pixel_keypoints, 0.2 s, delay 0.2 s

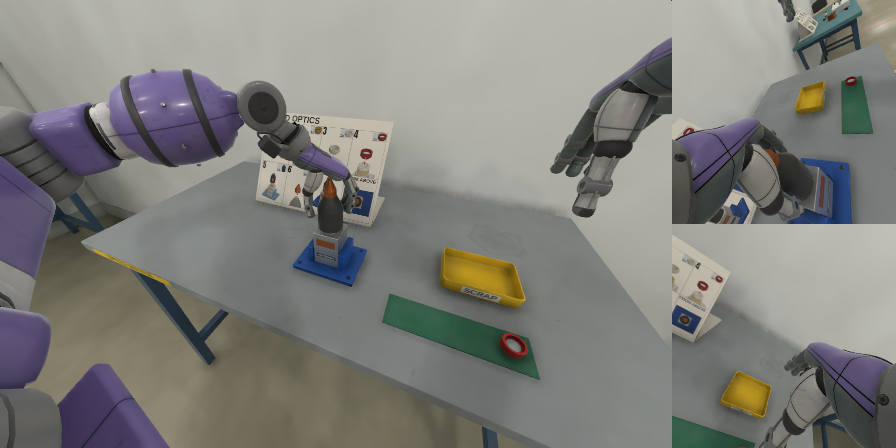R 274 -48 258, 0 81 59, 53 -50 68, 96, tips 15 -12 123, 21 106 124, 4 106 125, -13 107 122. L -13 -31 471, -1 80 60, -96 17 -24, 64, tips 15 -7 124, 21 -87 126, 3 -86 126, -12 -87 122. Base. Camera 1225, 0 -81 -59

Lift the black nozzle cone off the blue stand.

R825240501 L493391504475467563512485440t500500500i500499500m500500500r500500500 B500500500
